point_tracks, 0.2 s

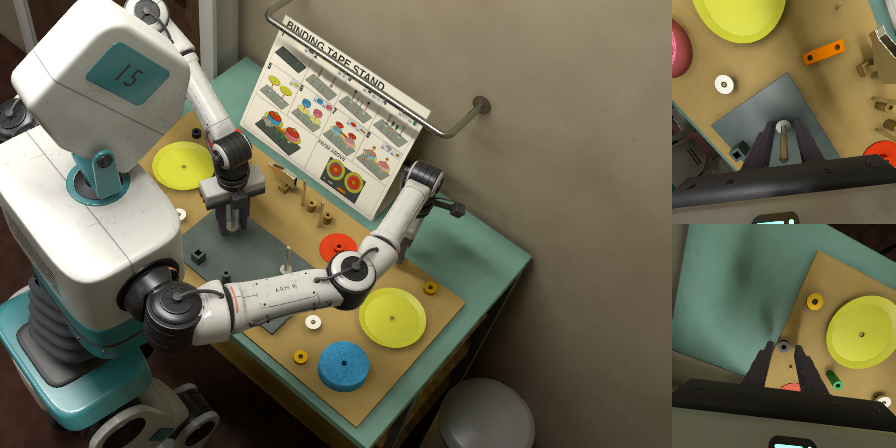R 146 57 1850, -11 57 82, -41 72 -56, 39. L -228 4 1839, -10 57 82, 90 -30 32, 36. Base. Camera 1574, 11 -57 -82
0: (410.7, 217.9, 1.752)
1: (405.7, 239.1, 1.867)
2: (395.8, 258.9, 1.834)
10: (231.6, 192.2, 1.741)
11: (243.5, 221.0, 1.848)
12: (219.5, 228.6, 1.830)
base: (0.000, 0.000, 0.000)

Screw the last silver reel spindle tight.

0: (410.6, 217.9, 1.752)
1: (405.7, 239.0, 1.867)
2: (395.7, 258.8, 1.834)
10: (231.7, 192.4, 1.740)
11: (240.5, 221.7, 1.846)
12: (222.4, 228.0, 1.831)
